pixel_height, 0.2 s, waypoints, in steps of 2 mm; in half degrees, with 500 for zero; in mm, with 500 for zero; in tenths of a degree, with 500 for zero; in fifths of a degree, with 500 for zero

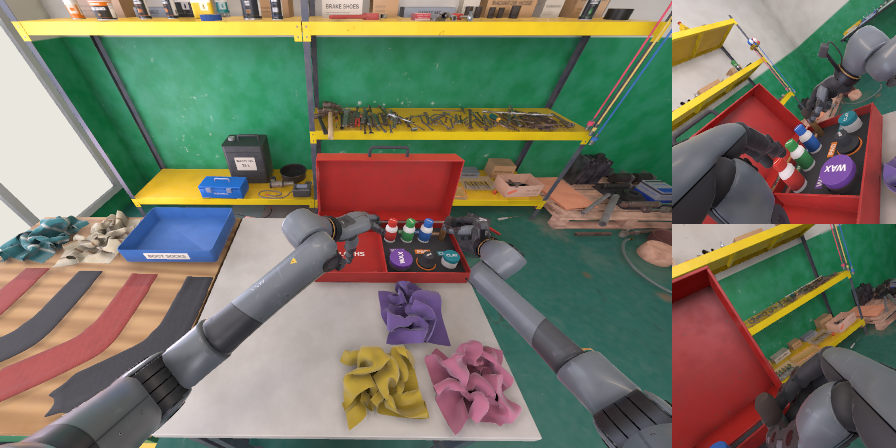R 366 548 596, -59 47 66, 75 1 66, 14, tips 17 32 123, 25 64 124, 6 61 124, -14 43 56. L 75 487 460, 28 93 24, -71 37 -60, 96, tips 17 13 122, 29 -106 123, 6 -107 125, -18 -107 121. Base. Head 0 42. Camera 1462, 0 67 74, 100 0 0

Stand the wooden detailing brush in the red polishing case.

R448226456500500500487t502514496i499492498m500494498r500500500 Lt500500500m500500500r500500500 B500500500 E499500
